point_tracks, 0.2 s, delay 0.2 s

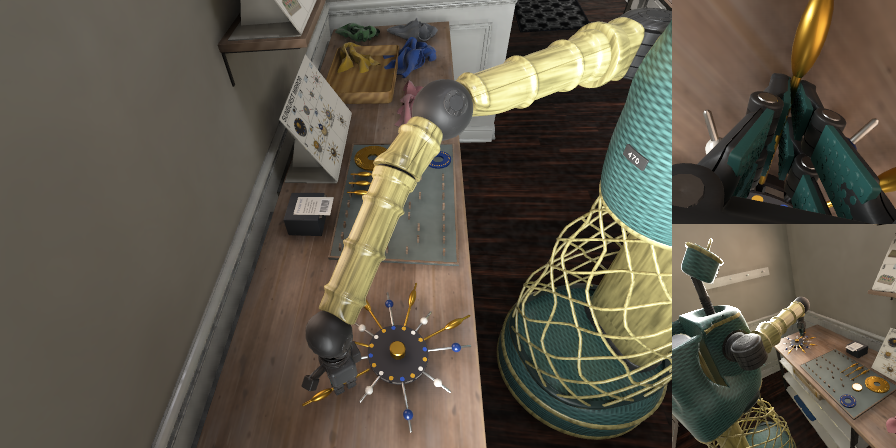R 16 357 936, 13 67 73, -43 -63 65, 4. Camera 966, -13 -67 -73
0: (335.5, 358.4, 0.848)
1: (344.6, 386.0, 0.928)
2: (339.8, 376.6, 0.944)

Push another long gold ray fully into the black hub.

0: (344.4, 353.5, 0.853)
1: (352.1, 380.6, 0.935)
2: (348.1, 372.9, 0.948)
